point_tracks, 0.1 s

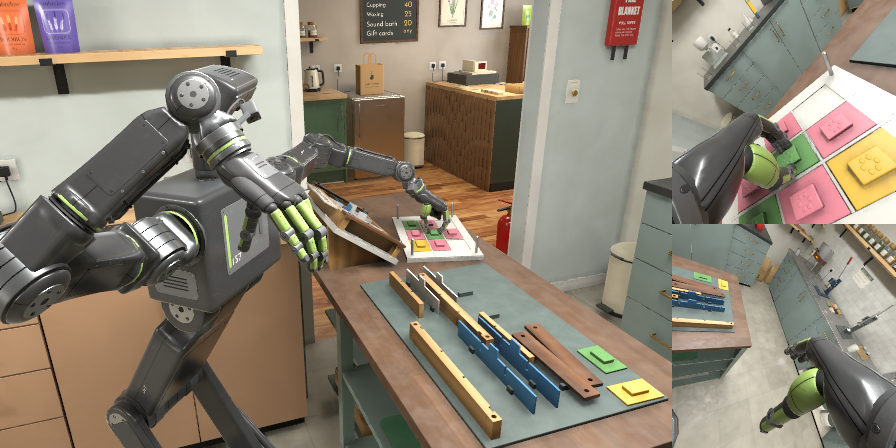R -74 36 715, 3 93 37, 91 13 -39, 96, tips 15 -12 123, 21 106 124, 4 106 125, -13 107 122, -28 104 102. L 323 19 1729, 3 93 36, -100 2 3, 21, tips 15 -28 124, 23 -65 125, 6 -63 125, -10 -43 56, -22 -42 51. Base. Camera 687, -3 -93 -36
0: (274.1, 163.3, 0.671)
1: (244.0, 243.3, 0.737)
2: (318.9, 255.8, 0.692)
3: (0.015, -0.012, 0.123)
4: (0.021, 0.106, 0.124)
5: (0.004, 0.106, 0.125)
6: (-0.013, 0.107, 0.122)
7: (-0.028, 0.104, 0.102)
10: (434.8, 193.9, 1.686)
11: (427.1, 229.0, 1.730)
12: (439.8, 228.7, 1.729)
13: (0.015, -0.028, 0.124)
14: (0.023, -0.065, 0.125)
15: (0.006, -0.063, 0.125)
16: (-0.010, -0.043, 0.056)
17: (-0.022, -0.042, 0.051)
base: (0.000, 0.000, 0.000)

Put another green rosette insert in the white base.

0: (273.9, 163.4, 0.670)
1: (243.7, 243.4, 0.737)
2: (318.6, 255.9, 0.692)
10: (434.7, 194.3, 1.687)
11: (429.1, 229.3, 1.730)
12: (437.4, 229.1, 1.729)
13: (0.013, -0.041, 0.120)
14: (0.023, -0.062, 0.123)
15: (0.006, -0.055, 0.122)
16: (-0.010, -0.043, 0.055)
